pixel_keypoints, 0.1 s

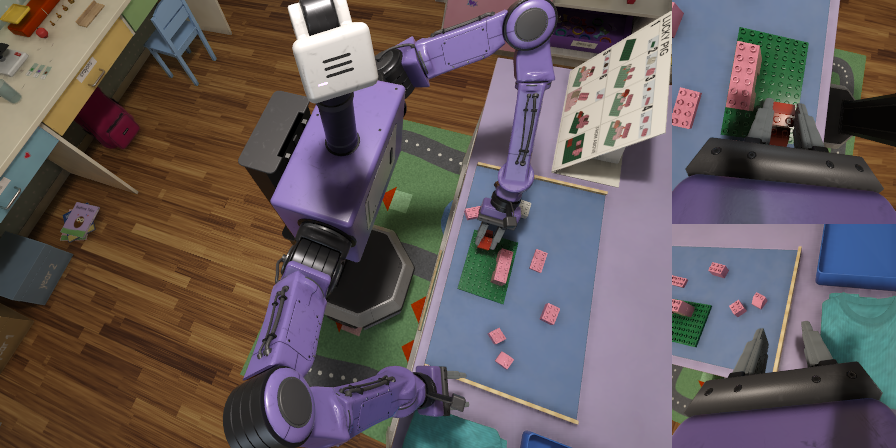R 283 378 821, 79 24 56, -3 93 -37, 48. L 423 49 1012, -10 79 61, -92 -30 24, 30. Base. Camera 1077, -13 -37 -92

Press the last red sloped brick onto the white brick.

R588746500 L663473504644524500651527508
